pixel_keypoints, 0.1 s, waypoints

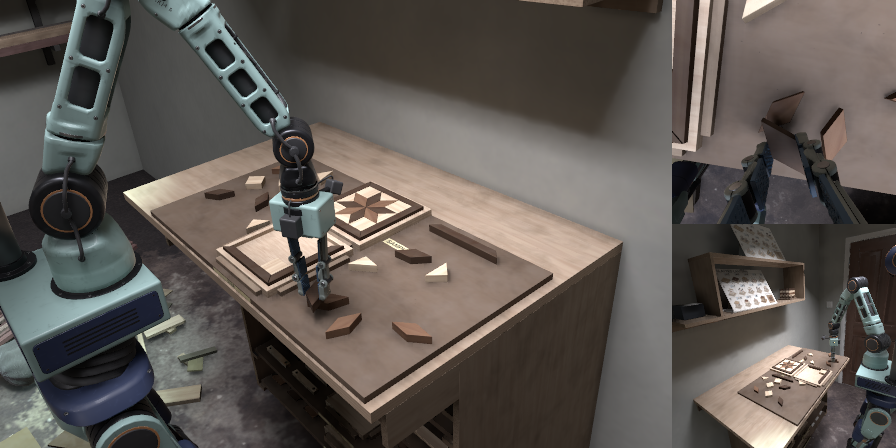R -41 111 1114, 10 86 49, 89 15 -44, 30. Base. Camera 736, -10 -86 -50

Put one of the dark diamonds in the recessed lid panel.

R448476563449552560464561560 B500500500
